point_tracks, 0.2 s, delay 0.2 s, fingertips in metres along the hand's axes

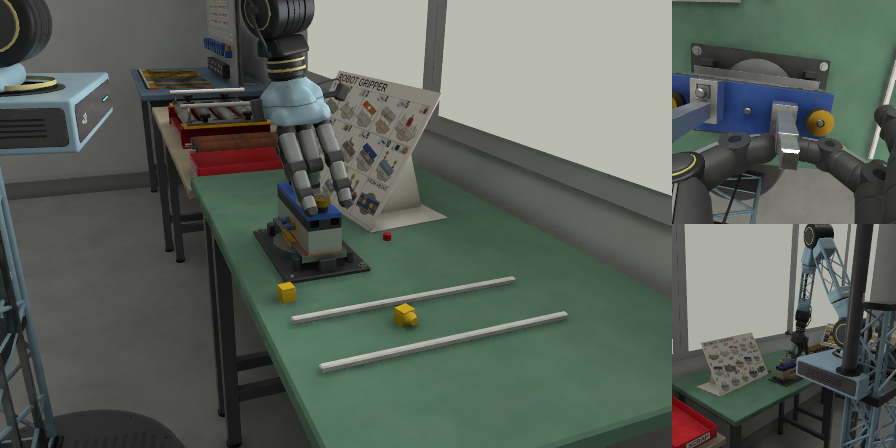R -54 -66 938, 11 92 38, 42 30 -86, 8, tips 0 -18 159, 30 95 176, 0 13 161, -30 103 173. Base. Camera 423, 1 -93 -36
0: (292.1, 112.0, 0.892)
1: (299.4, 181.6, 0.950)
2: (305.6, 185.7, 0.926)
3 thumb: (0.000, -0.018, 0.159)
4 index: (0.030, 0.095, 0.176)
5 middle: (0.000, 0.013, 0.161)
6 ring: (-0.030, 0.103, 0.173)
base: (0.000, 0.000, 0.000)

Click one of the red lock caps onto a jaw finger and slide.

0: (291.7, 117.9, 0.894)
1: (299.9, 187.4, 0.950)
2: (304.3, 190.5, 0.933)
3 thumb: (0.000, -0.001, 0.148)
5 middle: (0.000, -0.012, 0.144)
6 ring: (-0.030, 0.108, 0.170)
